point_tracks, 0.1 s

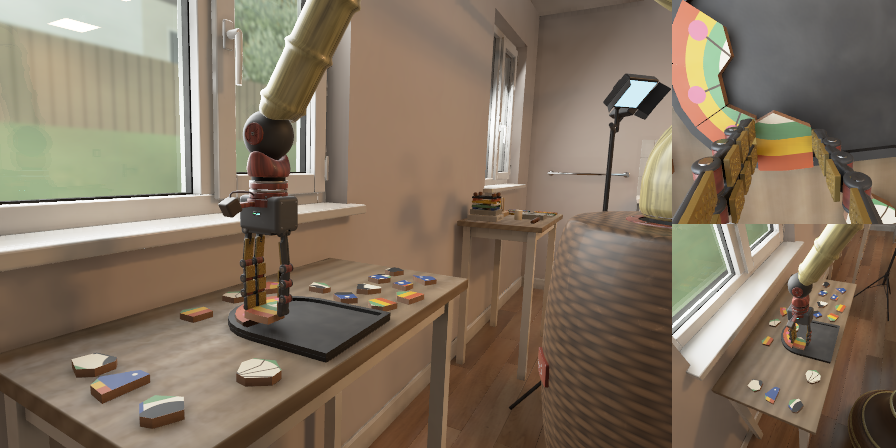R -115 130 768, -2 99 13, 81 9 -59, 53. Camera 289, 2 -99 -13
0: (267.7, 229.6, 0.752)
1: (253.0, 295.0, 0.789)
2: (283.5, 303.1, 0.747)

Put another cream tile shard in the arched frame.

0: (268.0, 229.4, 0.753)
1: (254.3, 295.1, 0.788)
2: (282.5, 302.5, 0.749)
